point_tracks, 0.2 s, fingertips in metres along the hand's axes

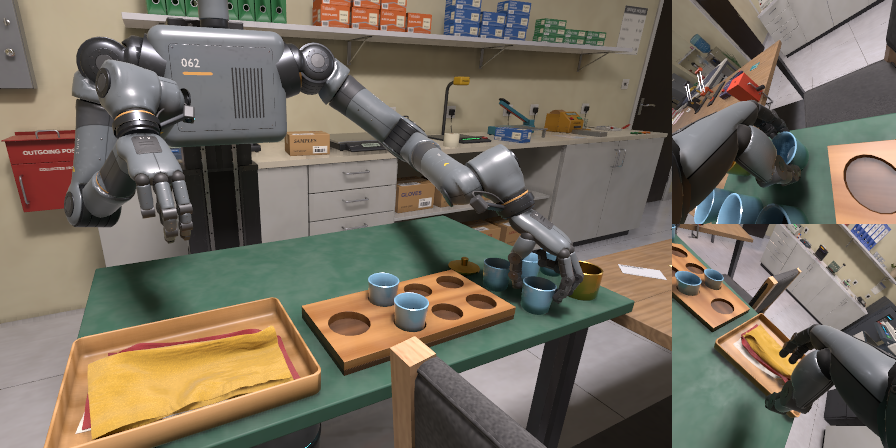R -251 -1 600, -1 94 34, 56 28 -78, 61, tips 17 8 124, 27 85 125, 6 86 125, -13 40 67. L 357 111 696, 0 94 34, -81 -20 55, 49, tips 17 -15 124, 27 -81 125, 6 -80 125, -13 -40 66. Base. Camera 381, 1 -94 -34
0: (158.7, 142.9, 0.559)
1: (164.2, 215.4, 0.631)
2: (176.8, 230.3, 0.568)
3 thumb: (0.017, 0.008, 0.124)
4 index: (0.027, 0.085, 0.125)
5 middle: (0.006, 0.086, 0.125)
6 ring: (-0.013, 0.040, 0.067)
10: (549.3, 221.7, 0.655)
11: (516.0, 280.0, 0.715)
12: (558.7, 291.3, 0.677)
13 thumb: (0.017, -0.015, 0.124)
14 index: (0.027, -0.081, 0.125)
15 middle: (0.006, -0.080, 0.125)
16 ring: (-0.013, -0.040, 0.066)
base: (0.000, 0.000, 0.000)

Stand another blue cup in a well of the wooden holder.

0: (158.7, 142.9, 0.559)
1: (164.2, 215.4, 0.631)
2: (176.8, 230.4, 0.568)
4 index: (0.027, 0.086, 0.125)
10: (549.4, 221.7, 0.655)
11: (516.2, 280.0, 0.715)
12: (558.7, 291.2, 0.677)
13 thumb: (0.017, -0.014, 0.124)
14 index: (0.027, -0.080, 0.125)
16 ring: (-0.013, -0.040, 0.067)
